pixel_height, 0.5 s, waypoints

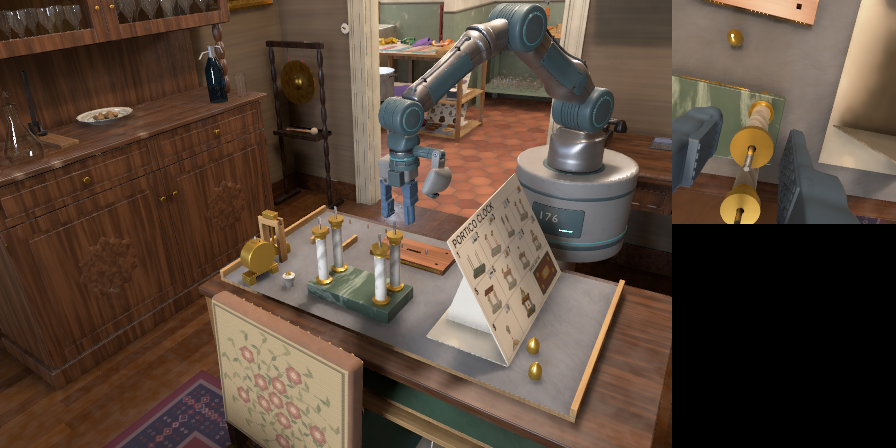R 138 551 1092, 6 100 1, 76 -4 -65, 46. Base. Camera 796, -3 45 89, 100 6 0

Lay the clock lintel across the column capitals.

R426226134491492494544 B500500500
